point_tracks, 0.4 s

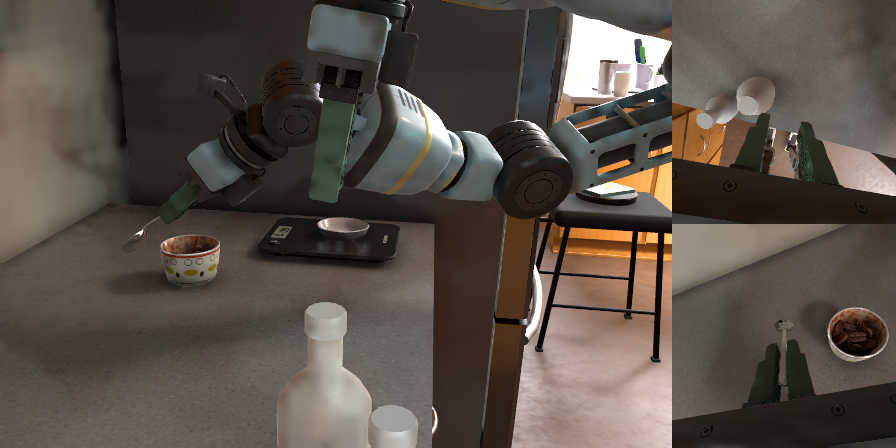R -196 -17 753, -73 53 43, 32 -28 90, 8. L -6 -35 471, -17 93 32, 11 -30 95, 30. Camera 363, 2 -95 -31
0: (238.2, 150.9, 0.701)
1: (165.7, 212.0, 0.740)
2: (178.7, 205.9, 0.765)
10: (356.1, 11.6, 0.433)
11: (331.1, 169.4, 0.495)
12: (323.4, 184.9, 0.448)

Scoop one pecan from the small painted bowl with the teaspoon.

0: (251.5, 149.3, 0.734)
1: (183.0, 206.9, 0.776)
2: (191.7, 202.8, 0.794)
10: (356.3, 11.6, 0.433)
11: (331.2, 169.4, 0.495)
12: (323.5, 184.8, 0.448)
